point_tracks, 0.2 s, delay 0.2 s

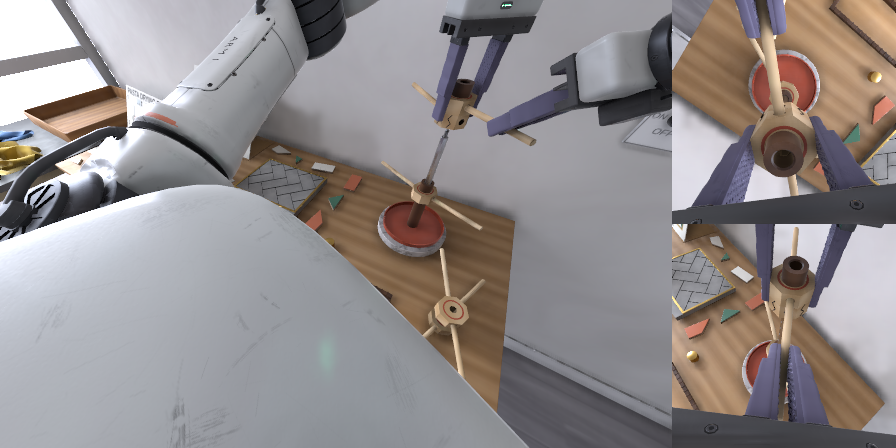R 259 -154 362, -19 -4 98, 96 -20 18, 9. L 230 -220 450, 0 66 75, -96 20 -17, 57. Base. Head 53 49. Camera 557, 0 -66 -75
0: (601.8, 82.3, 0.245)
1: (493.0, 125.8, 0.360)
2: (508.4, 123.6, 0.365)
10: (482.9, 30.3, 0.360)
11: (435.9, 112.1, 0.443)
12: (470.6, 107.4, 0.456)
base: (0.000, 0.000, 0.000)
head: (0.920, 0.849)

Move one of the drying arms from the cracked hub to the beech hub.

0: (590.2, 79.2, 0.253)
1: (489.8, 122.3, 0.369)
2: (500.4, 120.7, 0.372)
10: (483.0, 30.0, 0.359)
11: (438.2, 111.6, 0.443)
12: (468.5, 107.5, 0.455)
